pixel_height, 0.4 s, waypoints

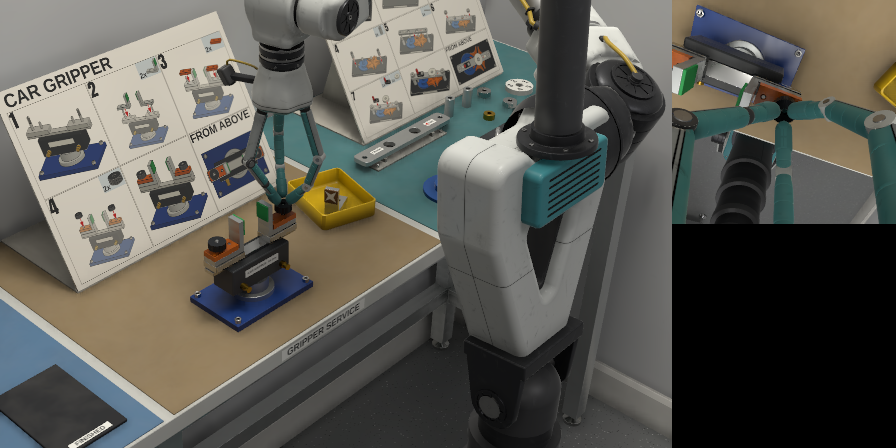R -55 834 1341, 0 100 0, 78 0 63, 8, tips 0 -11 199, 9 5 199, -10 5 199. Camera 976, 1 55 84, 100 -2 0

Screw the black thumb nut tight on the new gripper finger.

R282199132500502500501t500500500i500500500m500500500
